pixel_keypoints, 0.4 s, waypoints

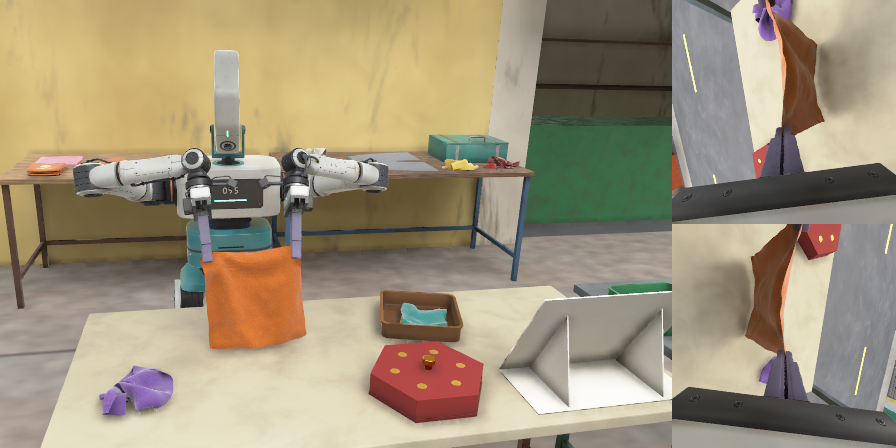R -320 85 1515, 16 95 -26, 18 -29 -94, 2. L -103 78 1562, 2 96 -29, -22 29 93, 2. Base. Camera 1606, 4 -95 -30

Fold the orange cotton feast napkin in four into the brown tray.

R368491516372559517371557522 L456486516457553523459550518
